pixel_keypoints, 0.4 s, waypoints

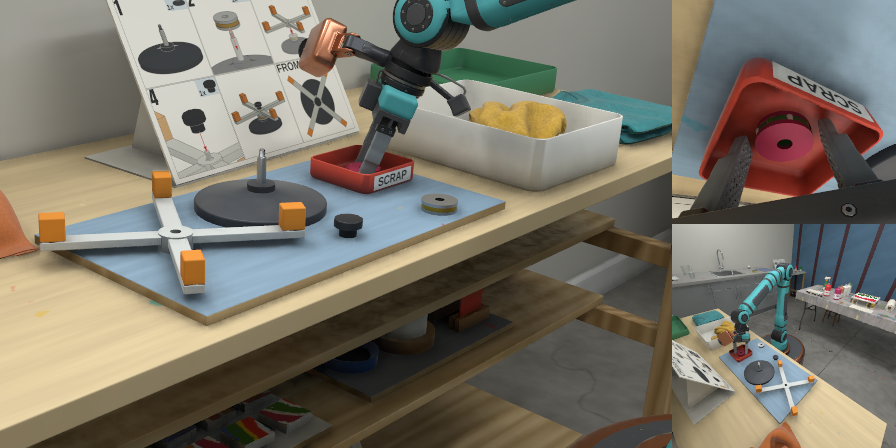R 42 -83 1485, -39 87 31, 0 34 -94, 59. Camera 466, 5 -94 -34

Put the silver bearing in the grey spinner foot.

R567282497532387497533411496
